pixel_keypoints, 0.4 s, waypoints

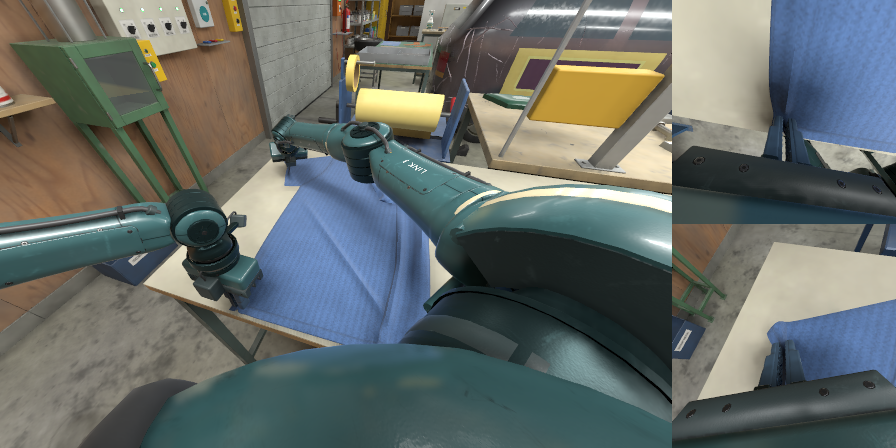R -162 -219 797, -15 11 98, 97 -16 17, 6. L -186 148 433, -2 75 66, 95 21 -22, 6. Base. Head -38 45. Camera 1245, 0 -71 -71

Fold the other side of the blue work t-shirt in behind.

R453387507453410508457408505 L385556503410616504401612501 B500500500
